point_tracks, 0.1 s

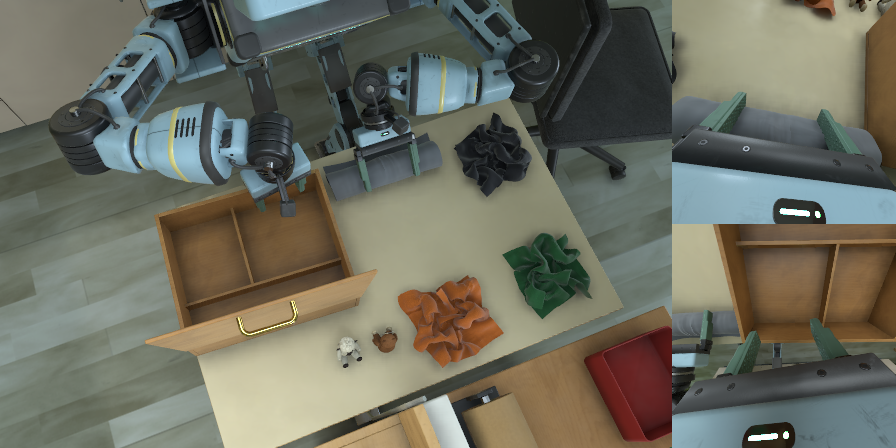R -103 -54 1119, -1 34 94, -86 47 -18, 71. L 119 -100 1288, 24 87 44, -94 32 -12, 100. Base. Camera 2017, 1 -34 -94
0: (274.0, 165.9, 1.006)
1: (300.8, 182.7, 1.127)
2: (257.8, 205.1, 1.110)
10: (379.1, 123.8, 1.235)
11: (364.4, 185.1, 1.281)
12: (416.6, 167.8, 1.295)
base: (0.000, 0.000, 0.000)

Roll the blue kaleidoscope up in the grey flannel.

0: (274.0, 165.9, 1.006)
1: (300.7, 182.7, 1.127)
2: (257.7, 205.1, 1.110)
10: (377.5, 118.3, 1.233)
11: (362.9, 179.9, 1.280)
12: (415.4, 162.4, 1.293)
